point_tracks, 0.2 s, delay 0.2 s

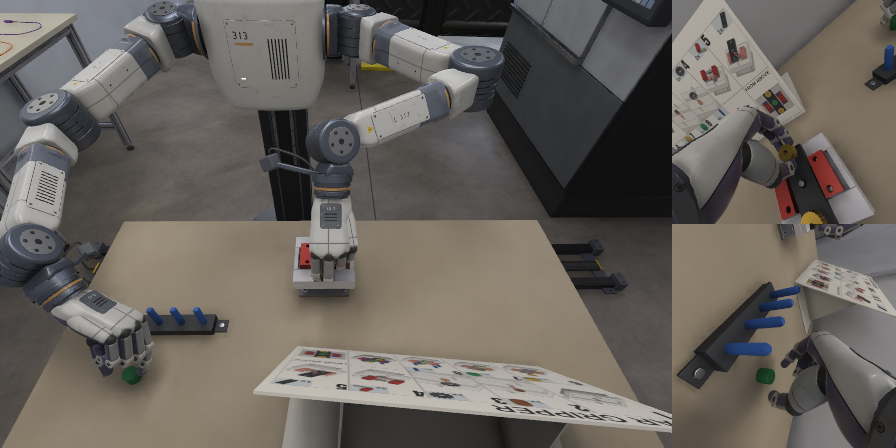R -340 230 549, 0 97 23, 100 -1 2, 24, tips 15 20 125, 15 73 126, 6 44 74, -10 40 66, -21 39 60. L -22 78 619, -1 67 75, -1 -75 67, 17, tips 15 -30 124, 24 -63 125, 6 -62 125, -10 -40 59, -21 -40 53. Camera 607, 1 -67 -74
0: (111.9, 297.1, 0.521)
1: (109.7, 366.4, 0.548)
2: (137.2, 365.8, 0.549)
3: (0.015, 0.020, 0.125)
4: (0.015, 0.073, 0.126)
5: (0.006, 0.044, 0.074)
6: (-0.010, 0.040, 0.066)
7: (-0.021, 0.039, 0.060)
10: (321.4, 221.5, 0.530)
11: (323.0, 257.4, 0.632)
12: (322.6, 274.5, 0.607)
13: (0.015, -0.030, 0.124)
14: (0.024, -0.063, 0.125)
15: (0.006, -0.062, 0.125)
16: (-0.010, -0.040, 0.059)
17: (-0.021, -0.040, 0.053)

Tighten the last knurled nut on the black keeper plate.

0: (111.8, 297.2, 0.521)
1: (109.5, 366.5, 0.548)
2: (137.2, 365.9, 0.549)
5: (0.006, 0.044, 0.075)
7: (-0.022, 0.039, 0.060)
10: (321.1, 221.4, 0.530)
11: (326.2, 261.9, 0.625)
12: (317.8, 269.4, 0.614)
13: (0.018, -0.055, 0.114)
14: (0.022, -0.049, 0.120)
15: (0.005, -0.050, 0.119)
16: (-0.011, -0.042, 0.056)
17: (-0.021, -0.041, 0.052)
